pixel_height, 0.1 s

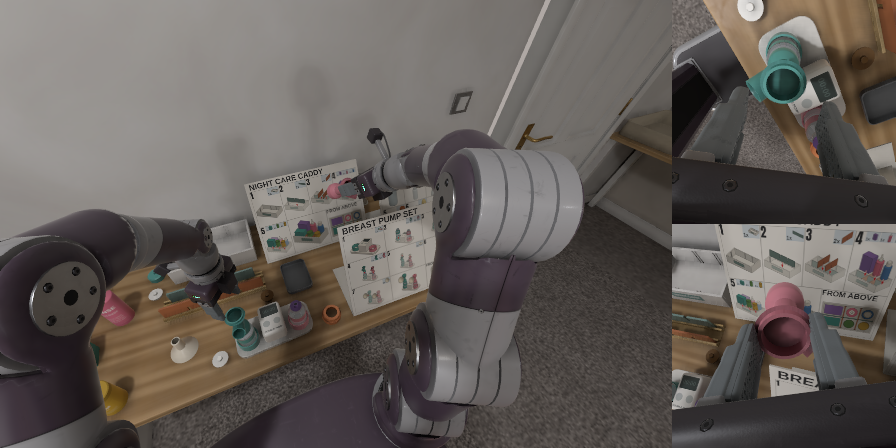R 39 411 540, -51 64 57, 74 -1 67, 42. L -256 566 302, 0 100 0, 23 0 97, 58. Base. Camera 811, 0 71 70, 100 0 0

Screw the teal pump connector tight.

R350185399500500500490 L224300249500500500500 B500500500
